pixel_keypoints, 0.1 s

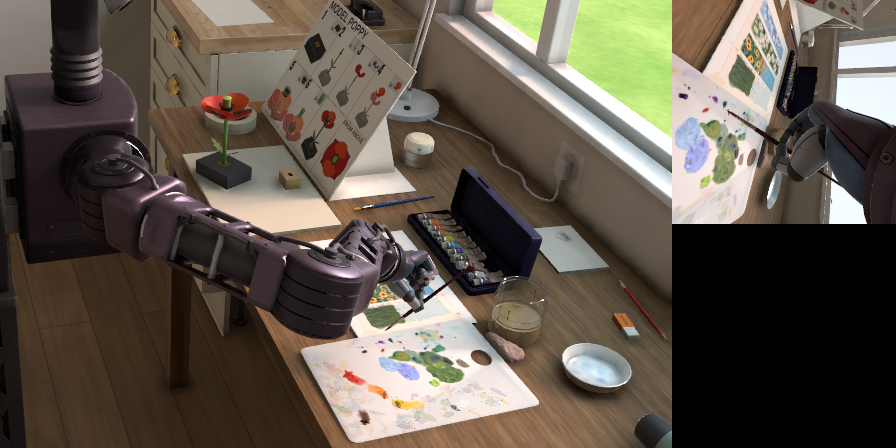R 134 121 1559, 57 75 34, 14 -50 86, 0, tips 15 31 91, 16 45 91, 6 37 58, -8 35 51, -18 34 46. Base. Camera 992, 10 -85 -51

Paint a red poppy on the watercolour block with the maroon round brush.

R553503528598591525599579527t499502498i501497498m500500501r500500500l500500500 B500500500
